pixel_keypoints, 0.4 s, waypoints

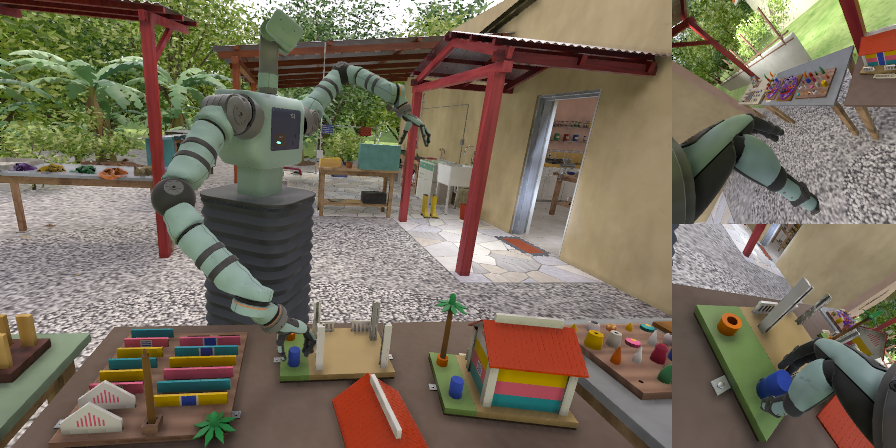R -99 310 832, -3 95 31, 89 -12 44, 41, tips 12 12 105, 18 67 105, 4 66 105. L 301 -315 1349, -6 96 27, -92 -16 35, 81, tips 13 10 103, 18 -89 104, 3 -90 105. Base. Camera 1280, 6 -96 -27

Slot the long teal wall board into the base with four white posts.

R458611491447681493469673489t500503500i500498500m500498500 L580330500563376500589379500 B500500500
